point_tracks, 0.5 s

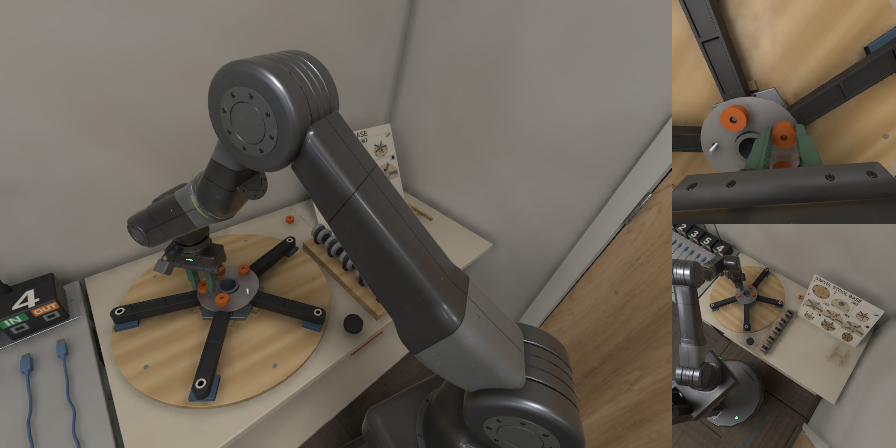R -310 144 720, -8 79 61, -99 -15 6, 28. Base. Camera 641, 9 -79 -61
0: (193.1, 246.1, 0.647)
1: (213.0, 285.8, 0.718)
2: (193.4, 282.5, 0.721)
base: (0.000, 0.000, 0.000)

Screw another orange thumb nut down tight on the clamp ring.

0: (193.3, 246.1, 0.647)
1: (204.3, 289.5, 0.708)
2: (202.3, 278.9, 0.732)
